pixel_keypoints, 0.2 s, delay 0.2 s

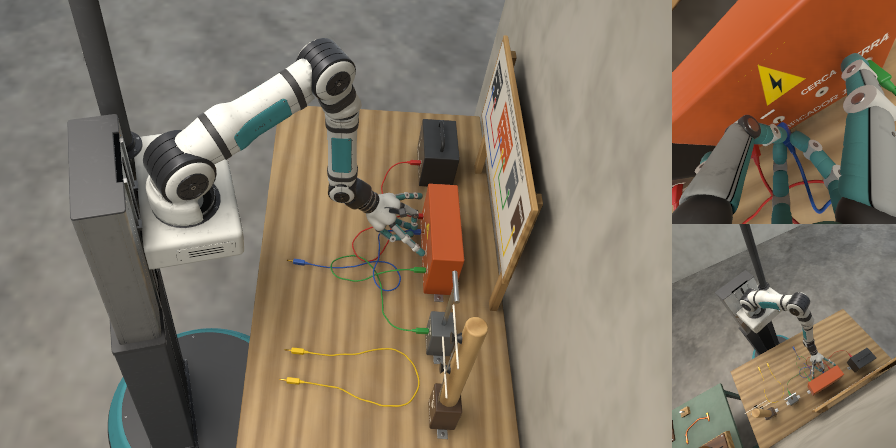R 204 12 1937, 75 43 51, -66 44 60, 10, tips 0 -8 140, 95 -31 142, 12 8 143, -13 9 143, -94 -31 143. Base. Camera 1600, 5 -61 -79

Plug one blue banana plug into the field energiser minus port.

R538476499572503501566508499t500499501i511496492m494501500r506500498l488496492 B500500500
